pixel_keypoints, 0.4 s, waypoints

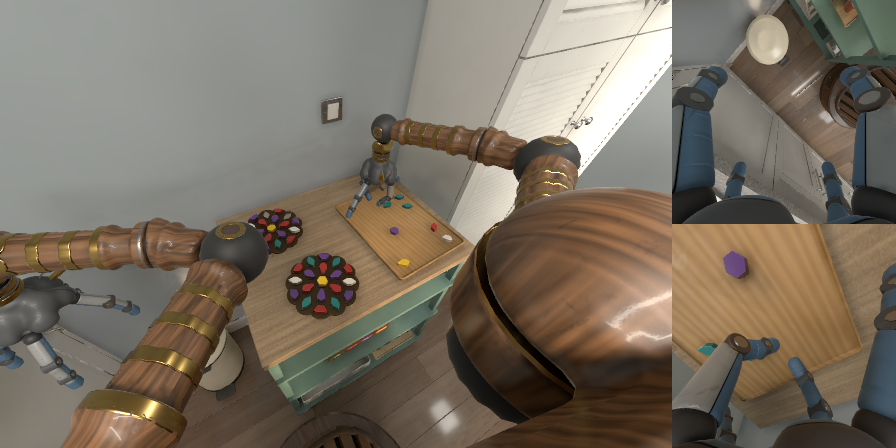R 147 -94 991, 0 70 72, -71 -51 49, 25, tips 0 -22 179, 146 0 158, 0 22 179, -146 0 158. L -582 248 584, 0 69 72, 85 -38 37, 195, tips 0 110 179, 110 0 179, 0 -110 179, -110 0 179. Base. Head -32 46. Camera 715, 0 -69 -72

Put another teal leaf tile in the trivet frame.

R555416524554461516546449528t500500500i500500501m500501500r500500500 L198628501
